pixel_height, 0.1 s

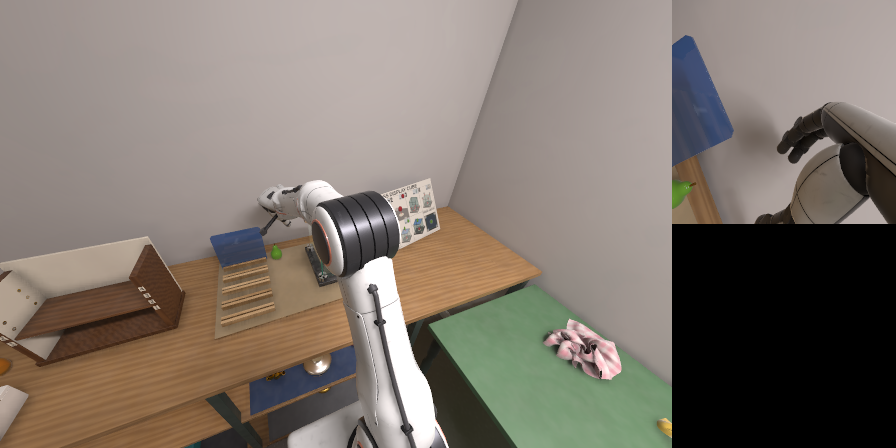R -243 527 789, 4 84 53, -72 -34 60, 86, tips 21 10 177, 34 120 178, 9 116 178, -14 58 93, -30 55 84. Base. Camera 791, 0 59 81, 100 0 0

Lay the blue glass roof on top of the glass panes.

R267216263500514506482t500509500i500489500m500488500r500500500l500500500 B500500500
